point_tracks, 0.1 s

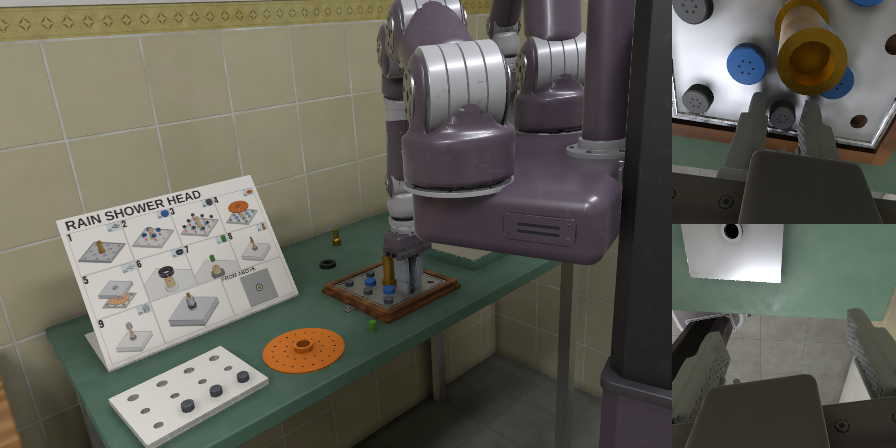R 404 -244 1263, 9 95 31, 61 -30 74, 94. L 157 128 1111, 10 95 30, 78 -26 56, 27. Base. Camera 510, -10 -95 -31
0: (502.0, 70.9, 1.226)
1: (492.7, 126.0, 1.221)
2: (510.2, 118.7, 1.305)
10: (405.6, 230.0, 1.075)
11: (416.4, 279.7, 1.124)
12: (400.9, 286.8, 1.098)
base: (0.000, 0.000, 0.000)

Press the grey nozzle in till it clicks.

0: (502.1, 70.8, 1.226)
1: (492.7, 126.0, 1.221)
2: (510.2, 118.7, 1.304)
10: (405.3, 227.6, 1.073)
11: (417.1, 277.1, 1.124)
12: (399.6, 285.1, 1.094)
